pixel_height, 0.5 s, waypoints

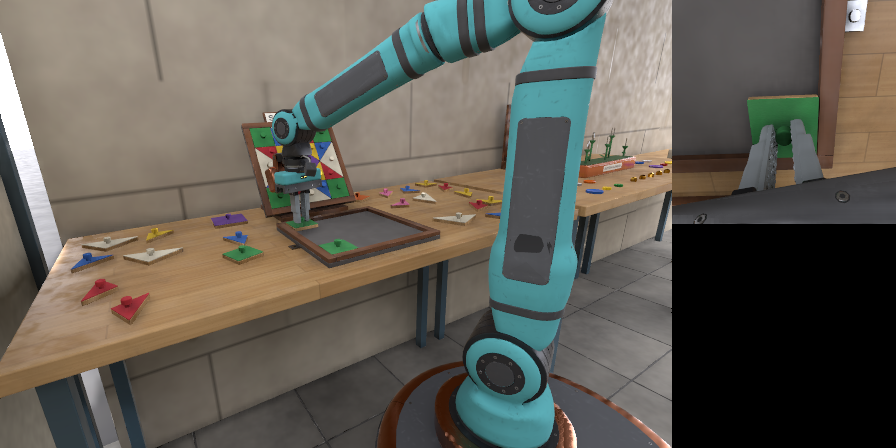R -100 246 870, 0 100 0, -77 0 -64, 15. Camera 286, -1 29 96, 100 4 0

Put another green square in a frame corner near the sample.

R300218035500500500497
